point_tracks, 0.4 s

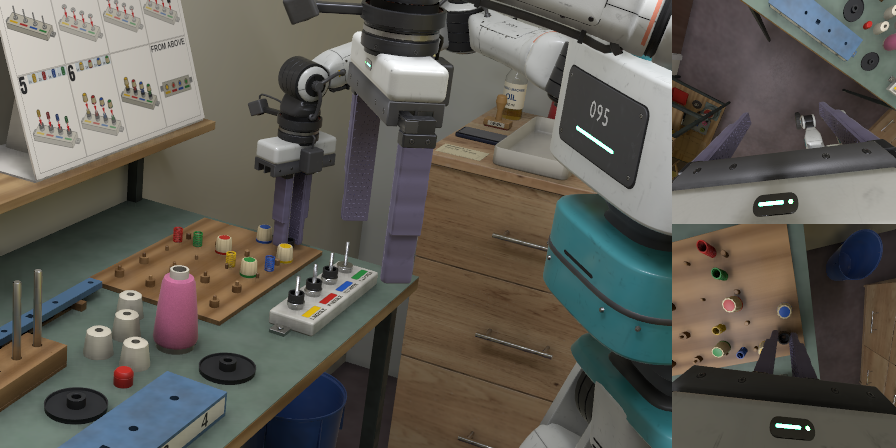R -77 21 1786, -11 93 36, 71 -18 68, 22. L 34 10 976, -11 93 36, -23 -37 90, 128. Camera 696, 11 -93 -36
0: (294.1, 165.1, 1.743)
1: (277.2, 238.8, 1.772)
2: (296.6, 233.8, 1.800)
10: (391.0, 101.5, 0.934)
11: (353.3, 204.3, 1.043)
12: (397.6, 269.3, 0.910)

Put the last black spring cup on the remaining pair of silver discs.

0: (305.8, 130.3, 1.711)
1: (293.5, 204.8, 1.746)
2: (302.5, 202.5, 1.761)
10: (391.5, 101.5, 0.933)
11: (353.6, 204.2, 1.043)
12: (398.0, 269.3, 0.910)
